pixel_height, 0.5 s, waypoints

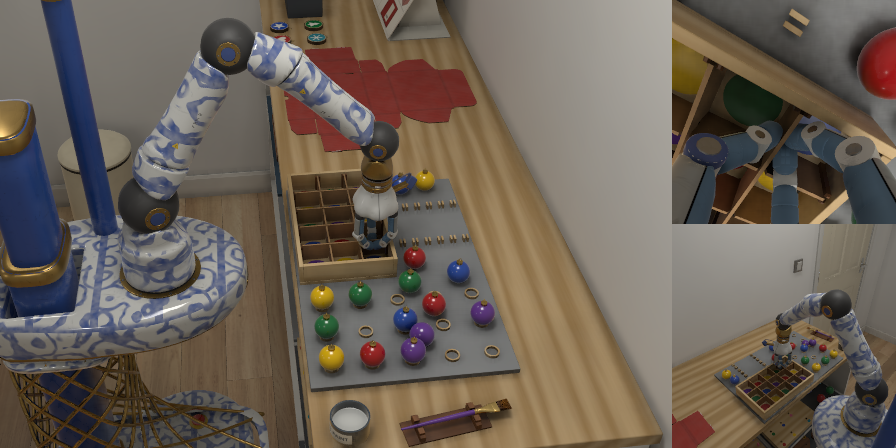R 74 1135 1352, -2 100 4, 12 4 -99, 0, tips 0 -9 147, 6 5 146, -6 5 146. Base. Camera 1191, 0 63 78, 100 0 0

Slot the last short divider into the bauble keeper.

R372241056500500500506t500496500i503502500m497502500 B500500500
